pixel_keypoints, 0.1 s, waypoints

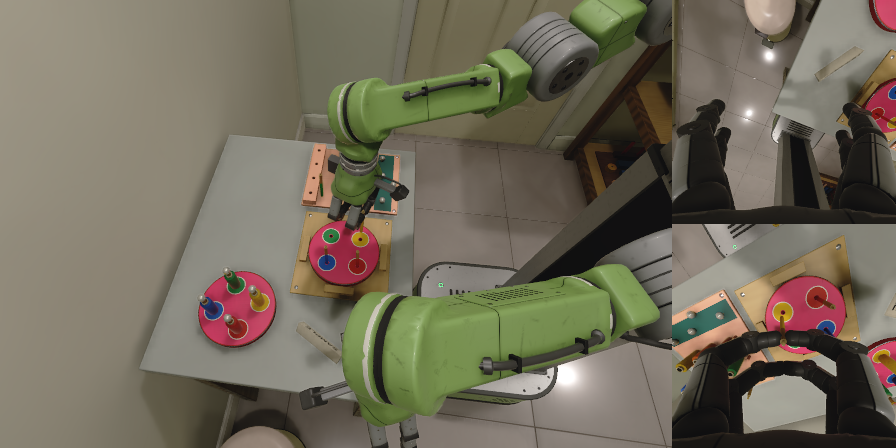R 35 -21 697, 0 51 86, -49 75 -44, 0, tips 19 -8 130, 18 8 131, -18 4 129, -18 -6 129. L 52 223 486, 1 51 86, -26 -83 50, 126, tips 18 74 147, 18 -74 147, -18 -74 147, -18 74 147. Base. Camera 696, -1 -51 -86

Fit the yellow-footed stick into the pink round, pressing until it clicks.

R518437535518487528515495532t500518486i500473478m500475479r500524481 L546724500522664500555835501 B500500500
